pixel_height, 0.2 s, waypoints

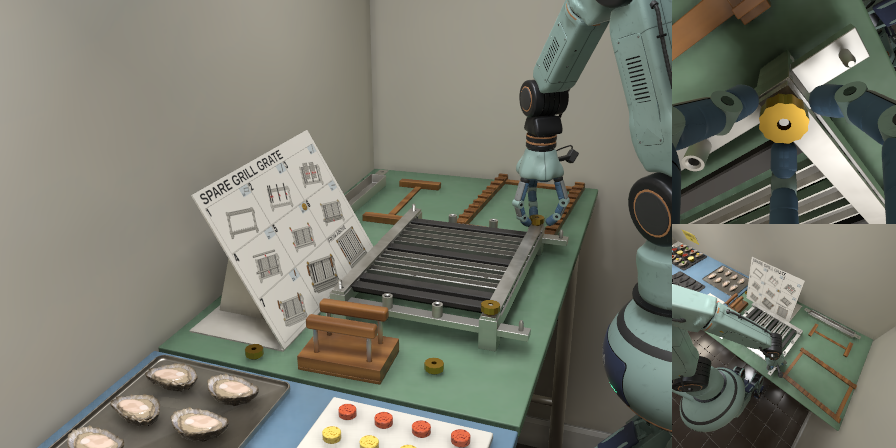R 393 584 1433, 0 100 -1, 0 -1 -100, 36, tips 0 -26 147, 23 13 147, -23 13 146. Base. Camera 664, -2 38 93, 100 4 0

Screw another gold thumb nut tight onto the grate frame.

R536216080500500500499t500500500i500500500m500500500 B500500500
